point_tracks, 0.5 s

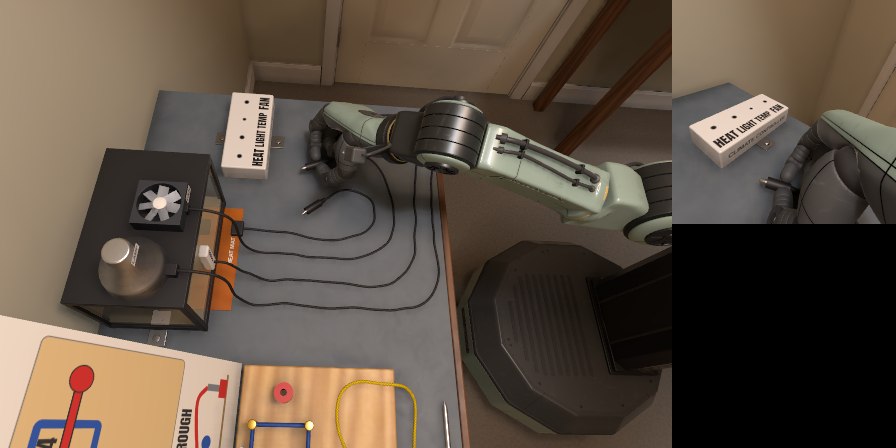R -31 -96 695, -48 48 73, -30 -87 38, 0, tips 22 41 129, 25 67 131, 8 53 81, -13 49 72. Camera 1423, 8 -42 -90
0: (353.2, 115.3, 0.607)
1: (317.7, 169.3, 0.691)
2: (314.2, 159.3, 0.699)
3: (0.022, 0.041, 0.129)
4: (0.025, 0.067, 0.131)
5: (0.008, 0.053, 0.081)
6: (-0.013, 0.049, 0.072)

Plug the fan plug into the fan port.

0: (351.5, 107.3, 0.586)
1: (317.6, 162.1, 0.675)
2: (313.2, 151.7, 0.681)
3: (0.024, 0.045, 0.127)
4: (0.025, 0.064, 0.129)
5: (0.008, 0.053, 0.080)
6: (-0.013, 0.050, 0.071)
